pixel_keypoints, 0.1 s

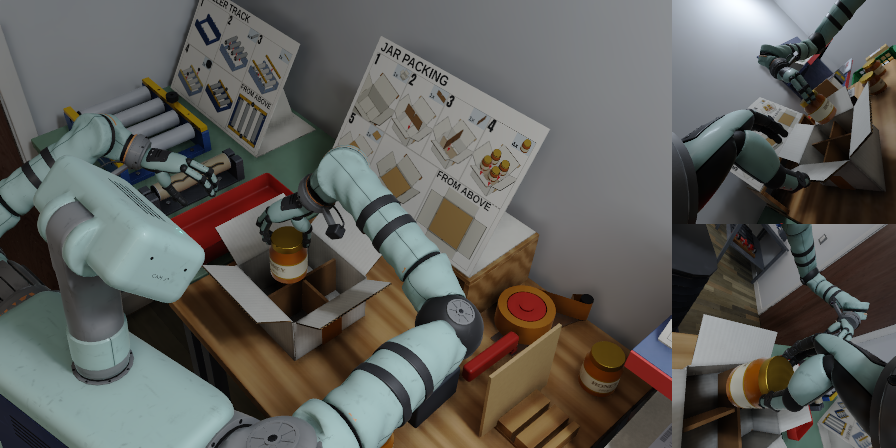R -84 27 1220, 1 62 79, -99 -13 11, 49, tips 13 8 105, 18 70 105, 3 70 105. L -255 -52 1300, 49 70 52, -85 27 45, 56, tips 13 -5 104, 18 -73 105, 4 -74 105. Base. Camera 1084, 0 -74 -68

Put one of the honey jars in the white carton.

R454437539473505537443499536t503543485i499471493m501482496 L320382500344466501378446499t500500500i500500500m500500500 B500500500
